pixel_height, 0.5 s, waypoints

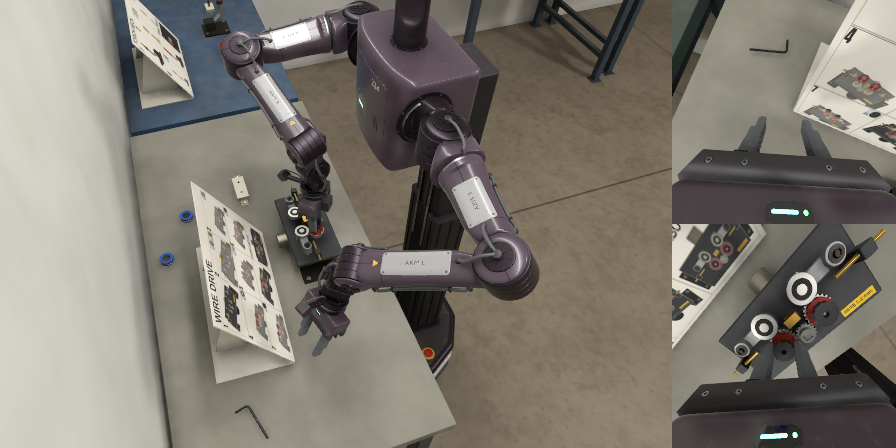R -59 1116 918, 0 100 0, 36 0 93, 28. L -62 1104 560, -36 90 -24, -56 0 83, 50. Base. Camera 1224, 0 77 63, 100 0 0

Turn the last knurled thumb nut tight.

R315222107500634500472 L309340120 B500500500
